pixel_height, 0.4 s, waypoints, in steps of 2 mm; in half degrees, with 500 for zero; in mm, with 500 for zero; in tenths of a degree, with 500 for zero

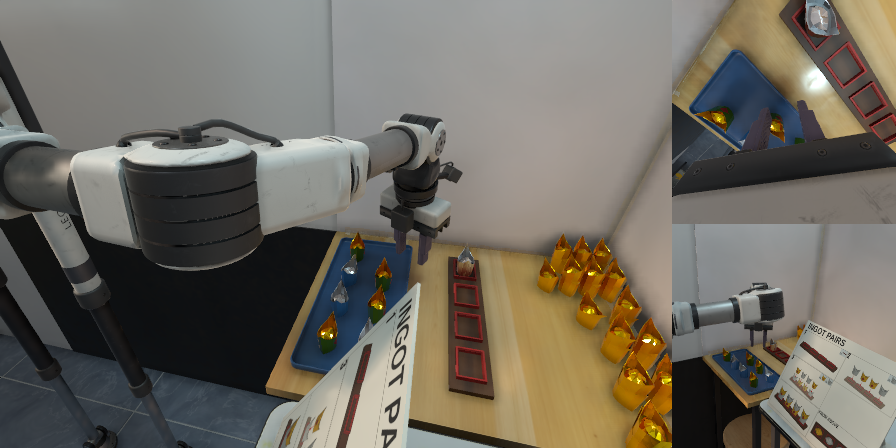R 130 406 554, 6 99 10, 72 3 -69, 37. Base. Camera 1233, -1 53 85, 100 2 0

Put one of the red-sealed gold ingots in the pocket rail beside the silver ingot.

R388254414502446496500 B500500500
